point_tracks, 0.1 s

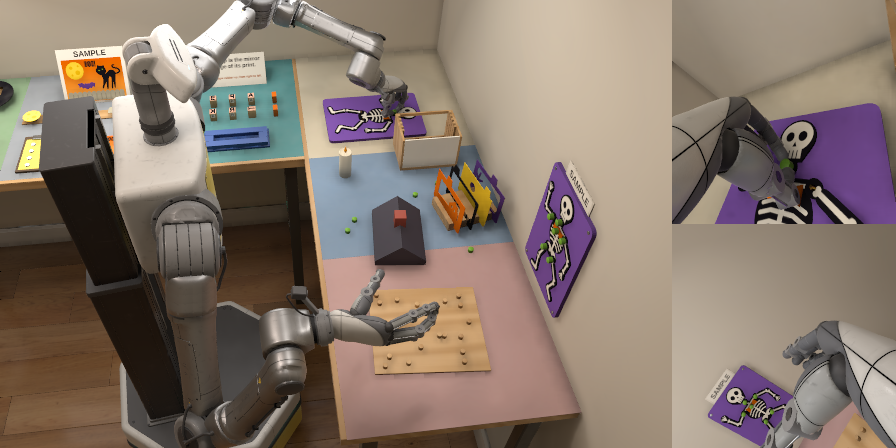R 124 122 1145, 68 -57 47, 73 51 -45, 104, tips 9 -10 133, 25 112 135, 7 113 135, -11 113 131. L 176 -340 1926, 5 63 78, -75 54 -38, 2, tips 17 -37 122, 19 -63 124, 7 -48 71, -11 -45 64. Base. Camera 1233, 0 -66 -75
0: (359.5, 333.5, 1.089)
1: (377.5, 271.8, 1.173)
2: (431.1, 310.0, 1.117)
3: (0.009, -0.010, 0.133)
4: (0.025, 0.112, 0.135)
5: (0.007, 0.113, 0.135)
6: (-0.011, 0.113, 0.131)
10: (393.7, 79.1, 1.833)
11: (390.3, 112.6, 1.922)
12: (395.6, 109.2, 1.930)
13: (0.017, -0.037, 0.122)
14: (0.019, -0.063, 0.124)
15: (0.007, -0.048, 0.071)
16: (-0.011, -0.045, 0.064)
base: (0.000, 0.000, 0.000)

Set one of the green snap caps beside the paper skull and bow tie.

0: (359.6, 333.3, 1.090)
1: (377.6, 271.6, 1.174)
2: (431.2, 309.8, 1.117)
10: (393.6, 79.6, 1.835)
11: (390.1, 113.2, 1.923)
12: (395.7, 109.6, 1.932)
13: (0.017, -0.036, 0.122)
14: (0.019, -0.064, 0.124)
